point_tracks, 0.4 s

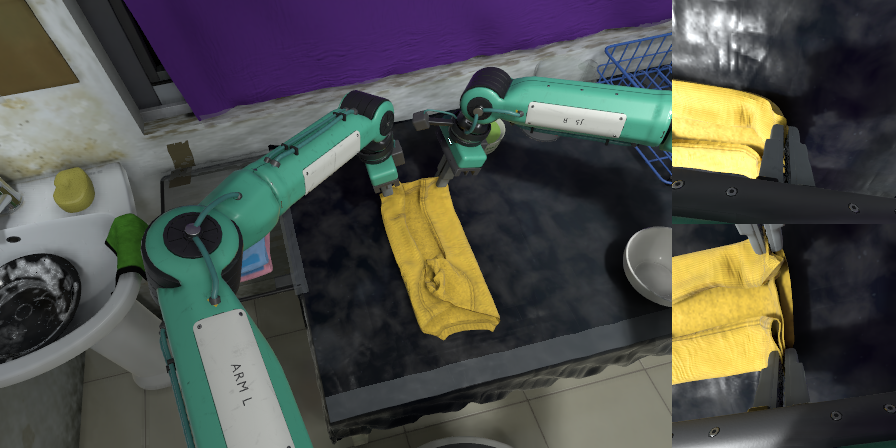R 211 -90 897, -16 57 80, -20 -82 54, 4. L 100 -71 893, 26 48 84, -20 -82 54, 3. Base. Camera 1536, -6 -53 -85
0: (464.1, 134.3, 0.801)
1: (442.4, 182.6, 0.891)
2: (438.6, 173.6, 0.904)
10: (374.5, 149.8, 0.792)
11: (383.9, 182.7, 0.899)
12: (386.9, 191.7, 0.887)
base: (0.000, 0.000, 0.000)

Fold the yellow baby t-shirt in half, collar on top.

0: (474.3, 134.1, 0.758)
1: (448.6, 181.1, 0.854)
2: (444.8, 171.5, 0.864)
10: (378.8, 150.4, 0.750)
11: (387.4, 181.3, 0.860)
12: (390.3, 190.5, 0.850)
